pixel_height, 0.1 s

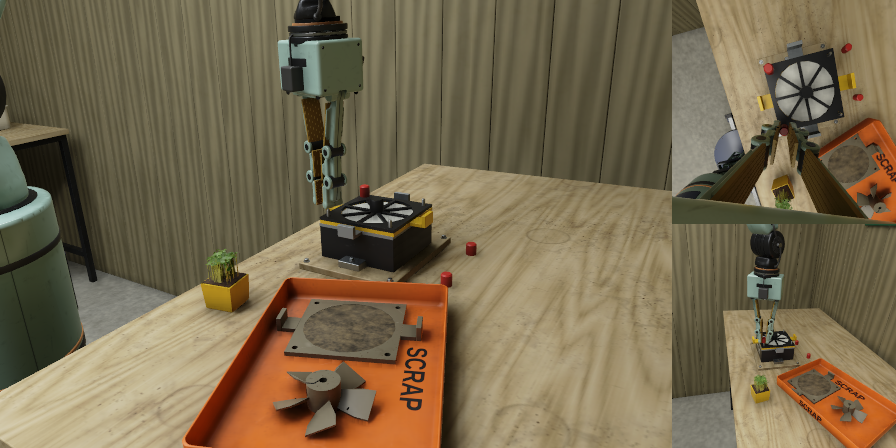R -28 281 907, 0 100 0, 56 0 -83, 16. Base. Camera 408, -2 35 94, 100 5 0

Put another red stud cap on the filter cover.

R326193123500500500484 B500500500
